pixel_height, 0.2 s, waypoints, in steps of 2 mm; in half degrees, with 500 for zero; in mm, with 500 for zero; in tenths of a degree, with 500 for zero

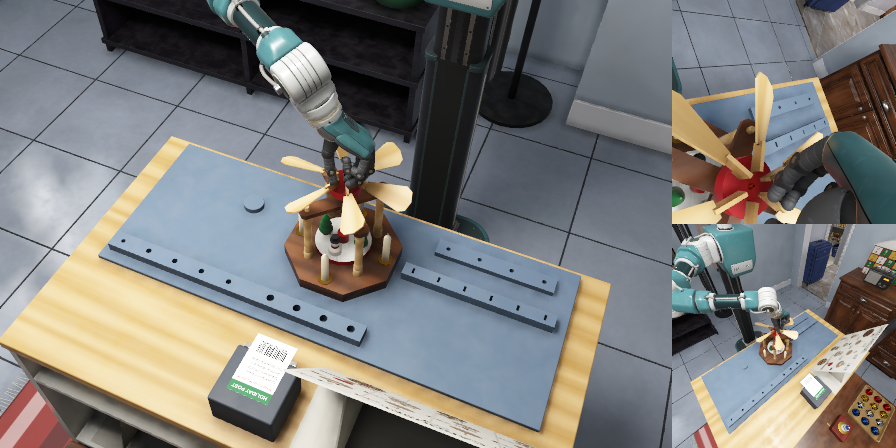R 19 891 828, -18 96 -23, 97 20 10, 12, tips 15 33 125, 23 60 125, 7 61 125, -10 40 66, -21 39 59. Base. Camera 1948, 1 78 63, 100 -1 0

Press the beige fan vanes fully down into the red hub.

R340171533500500500501t500499500i500502501m500500500r500501499l500500499 B500499500
